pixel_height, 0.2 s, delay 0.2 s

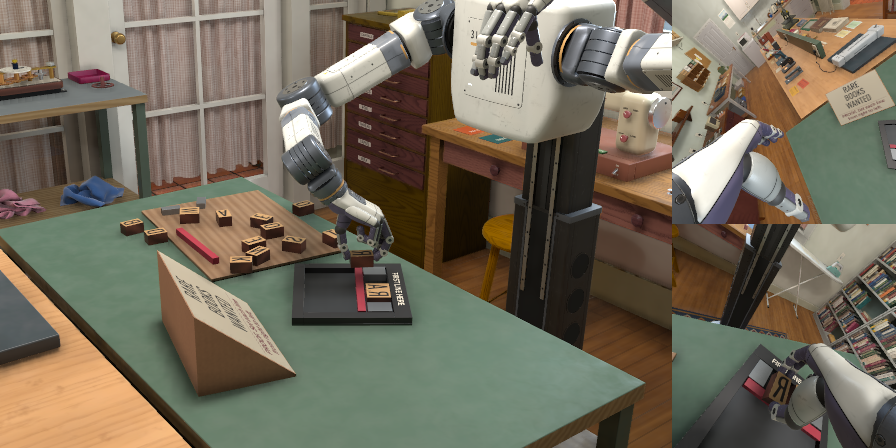R 55 674 1533, 0 100 1, 100 -1 10, 40, tips 15 20 124, 24 75 125, 6 75 125, -10 41 59, -21 41 54. L 245 244 1220, 0 100 0, 80 0 60, 96, tips 15 12 123, 21 -106 124, 4 -106 125, -13 -107 122, -28 -104 102. Base. Camera 744, 0 37 93, 100 -1 0

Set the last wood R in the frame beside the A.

R375263059500508501485t501505499i500498500m500497500r500500500l501499500 L508062500 B500500500
